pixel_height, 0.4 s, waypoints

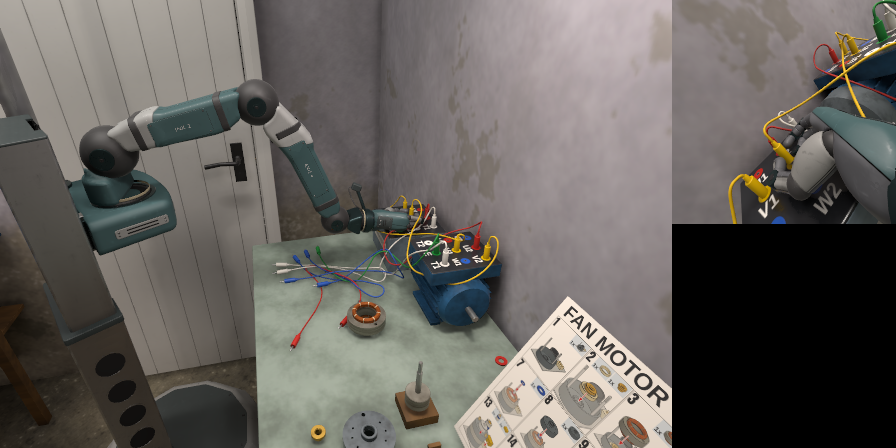R 203 531 1002, 66 20 72, 74 1 -68, 10, tips 18 30 107, 18 65 108, 6 44 76. Base. Camera 657, -2 49 87, 100 3 0

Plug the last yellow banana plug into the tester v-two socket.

R412209137483496512501t500499500i500500500m500500500 B500500500
